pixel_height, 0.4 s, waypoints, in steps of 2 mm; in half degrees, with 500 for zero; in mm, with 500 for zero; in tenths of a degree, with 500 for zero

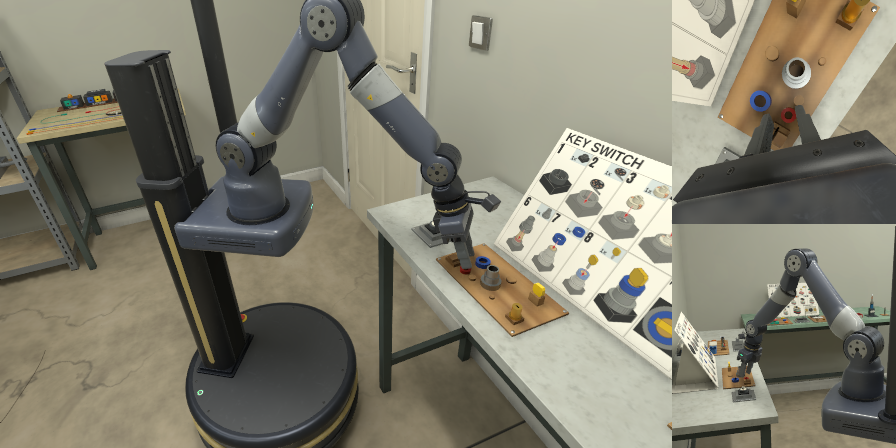R 251 575 719, 30 95 -13, -39 0 -92, 34. Base. Camera 1417, -3 55 84, 100 6 0

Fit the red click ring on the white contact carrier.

R465262415500552500500
